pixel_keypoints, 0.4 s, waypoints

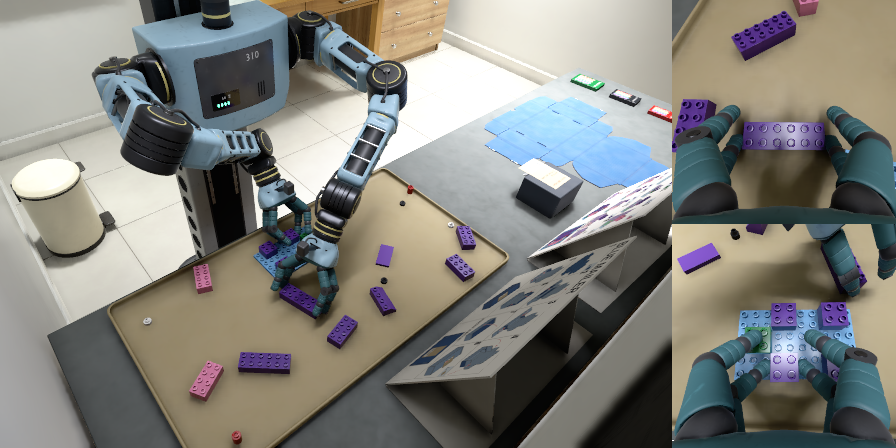R -100 25 1063, 38 90 22, -75 44 -50, 43, tips 19 -30 131, 19 29 131, -19 21 130, -19 -21 130. L -74 149 942, -38 91 16, -83 -42 38, 90, tips 19 52 131, 19 -54 131, -19 -55 132, -19 55 132. Base. Camera 805, 4 -72 -70

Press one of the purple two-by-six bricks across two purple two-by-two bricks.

R436445500468504501444525497t500497500i500505500m500492495r500506496 L485528501445590497482622503t500493500i500508500m500498500r500502500 B500500500
